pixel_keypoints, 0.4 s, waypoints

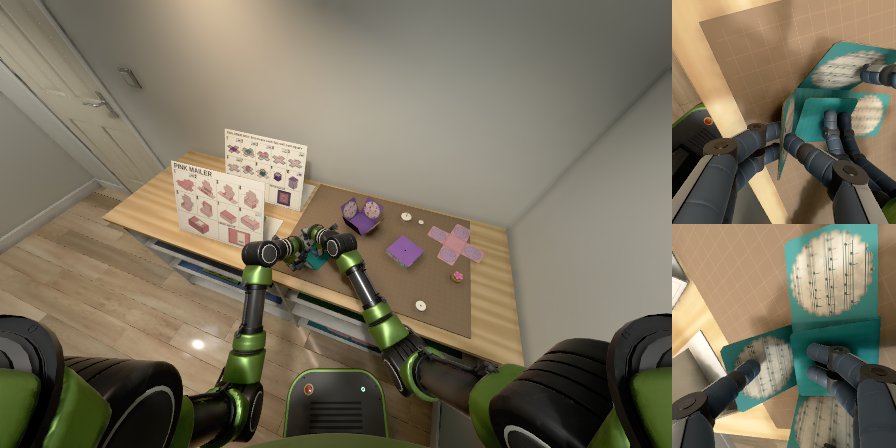R -98 80 889, -31 31 90, 63 77 -4, 45, tips 0 -32 146, 12 31 146, -12 30 147. L -125 137 821, 15 47 87, 66 -71 27, 0, tips 0 7 145, 12 -7 147, -12 -7 146. Base. Head 0 52. Camera 807, 0 -62 -79

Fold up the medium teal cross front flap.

R483515480469516484482539481i500501500m500500500 L455536500467551500463557500t500491496i500511495m500507497 B500500500
